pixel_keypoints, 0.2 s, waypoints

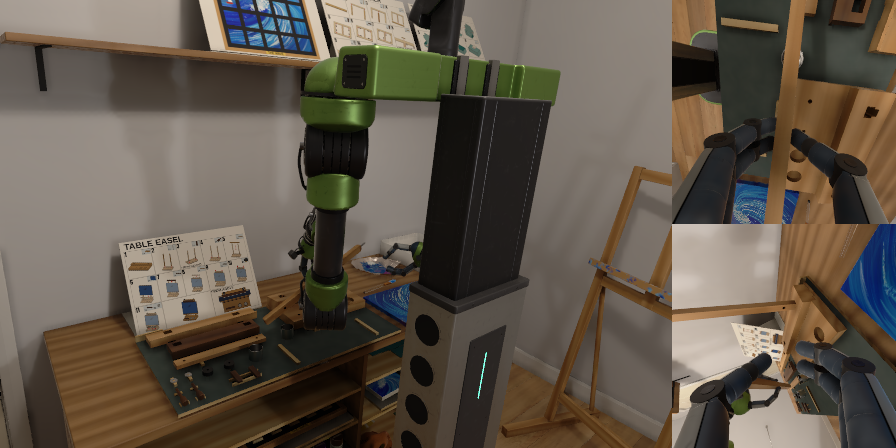R 185 134 1583, -92 27 28, 31 94 13, 26, tips 0 -22 145, 12 21 146, -12 21 146. L -77 187 1427, 0 97 26, -64 -20 75, 10, tips 0 13 145, 12 -14 147, -12 -14 146. Base. Camera 773, 6 -95 -29

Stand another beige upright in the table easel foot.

R585543500550545500554567501t500500500i500500500m500500500 L450510509460556521463558526t500476487i500523489m500520491 B500500500
